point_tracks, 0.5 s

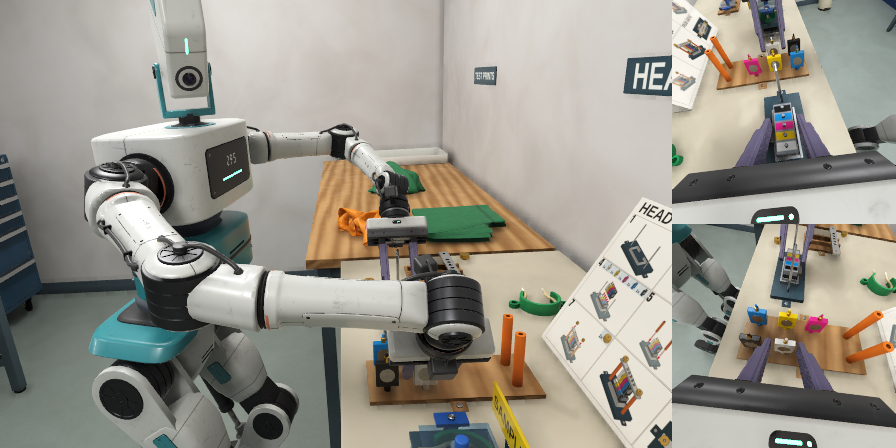R 139 225 723, 5 52 85, 100 -5 -3, 48. L 136 141 960, 3 89 -46, -100 5 3, 47. Base. Camera 489, -6 -95 -30
0: (435.2, 345.4, 0.621)
1: (403.0, 369.1, 0.724)
2: (446.8, 367.3, 0.722)
10: (396.3, 238.9, 1.016)
11: (385.1, 292.3, 0.962)
12: (417.6, 290.9, 0.959)
base: (0.000, 0.000, 0.000)

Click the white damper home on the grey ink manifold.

0: (435.4, 346.1, 0.621)
1: (418.4, 369.1, 0.724)
2: (431.4, 368.6, 0.723)
10: (395.8, 219.2, 1.002)
11: (384.4, 272.2, 0.948)
12: (417.3, 270.8, 0.946)
